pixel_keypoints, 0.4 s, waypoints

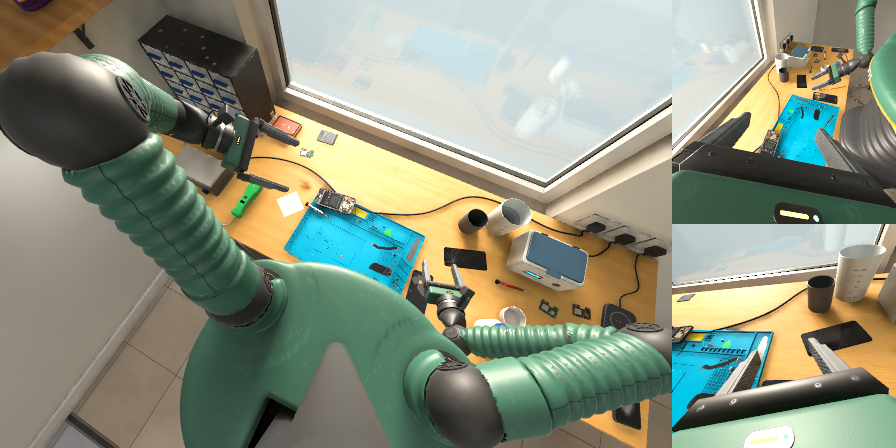R 334 138 844, 16 -55 82, 98 16 -8, 82. L -118 -145 643, 79 24 57, -20 97 -14, 110. Camera 920, 0 -36 -93

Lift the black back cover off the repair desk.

R584648509571594510600611503 L403381500446448500457375500
